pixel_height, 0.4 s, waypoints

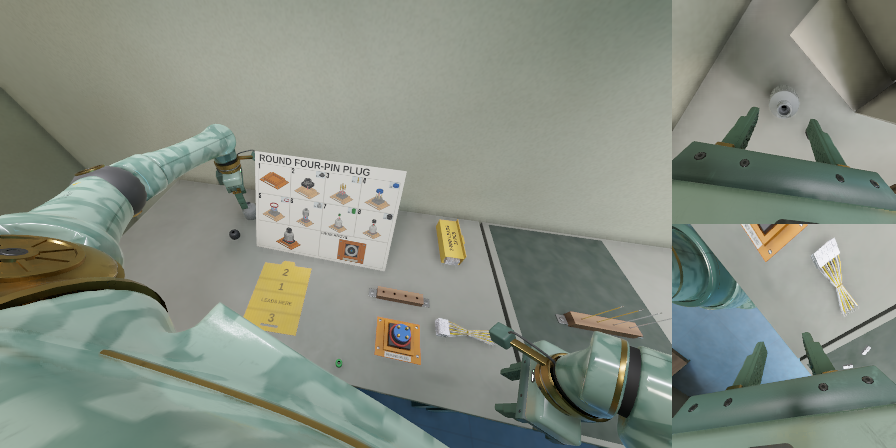R 301 491 24, 0 100 0, 55 0 83, 50. L -316 530 554, 0 100 -1, 32 -1 -95, 68. Base. Head 28 50. Camera 621, 0 77 64, 100 0 0

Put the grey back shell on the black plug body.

R507391131 L249210024500499501500 B500500500
